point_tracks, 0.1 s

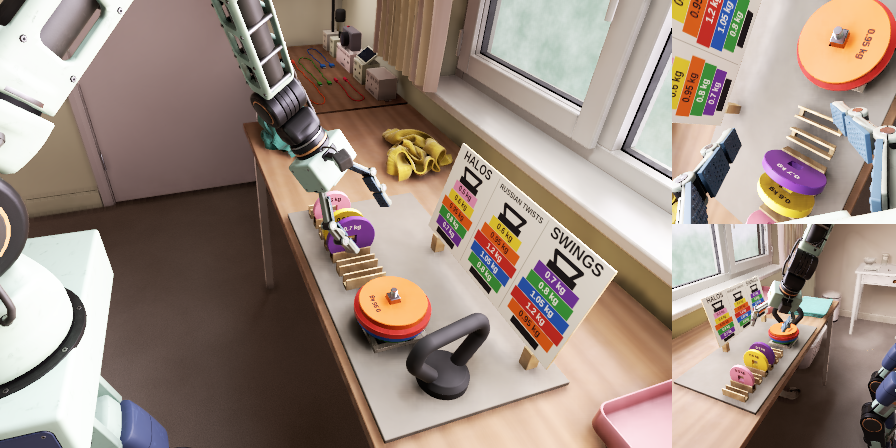R 59 -2 877, 53 69 49, -53 72 -44, 108. Base. Camera 1421, 2 -80 -59
0: (332.1, 174.3, 0.818)
1: (383.2, 198.2, 0.905)
2: (348.6, 247.7, 0.849)
base: (0.000, 0.000, 0.000)

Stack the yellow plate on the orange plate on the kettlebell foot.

0: (335.5, 167.1, 0.828)
1: (382.4, 196.4, 0.917)
2: (340.4, 240.3, 0.867)
